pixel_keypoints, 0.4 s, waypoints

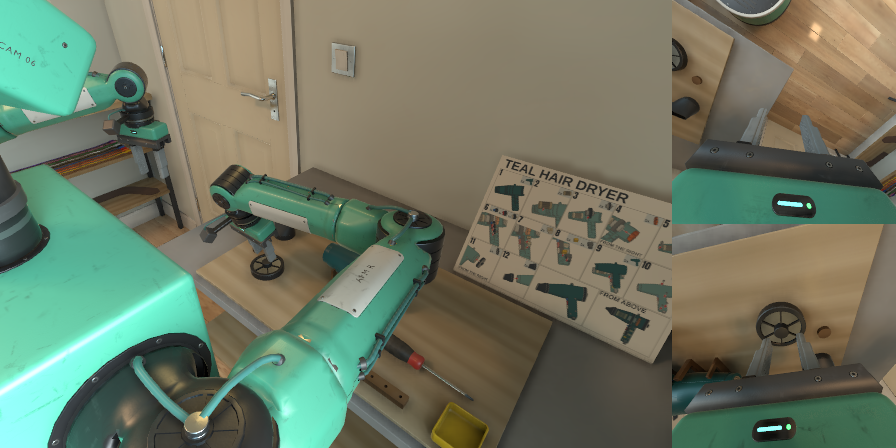R -171 66 907, 15 66 73, -78 -38 50, 36. L -445 -130 927, -2 82 57, -95 -20 26, 50. Base. Camera 651, 2 -81 -58

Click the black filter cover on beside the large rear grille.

R406511498437555508421541508 L304348500 B500500500
